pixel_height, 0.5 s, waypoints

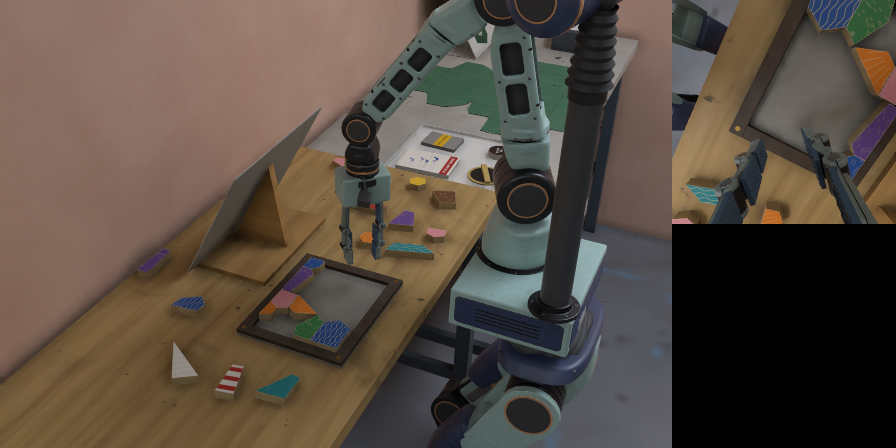R 44 990 1459, 1 100 0, -96 1 -28, 45. Base. Camera 1086, 0 54 84, 100 1 0

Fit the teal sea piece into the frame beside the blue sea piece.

R361249096500500500500 B493495500
